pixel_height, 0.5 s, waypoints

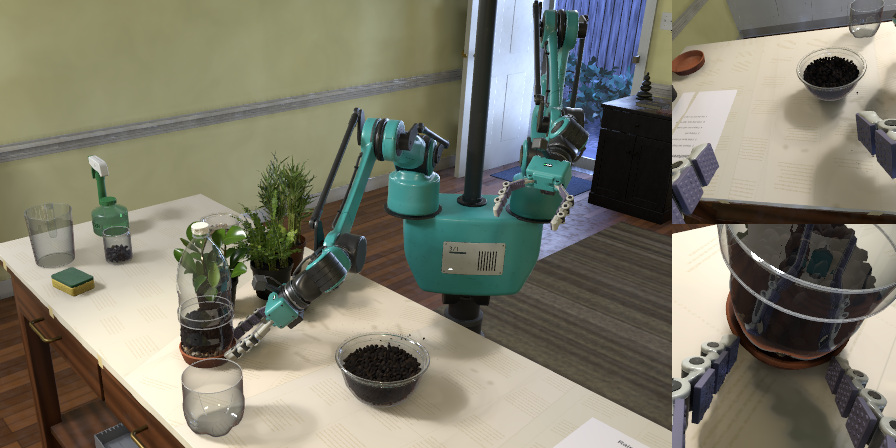R -202 802 1284, -74 67 1, 1 0 100, 77. L 395 540 1350, -51 50 -70, -81 0 59, 112. Camera 833, 0 38 92, 100 -1 0

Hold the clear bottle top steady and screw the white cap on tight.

R200340030500508500499 L523218293
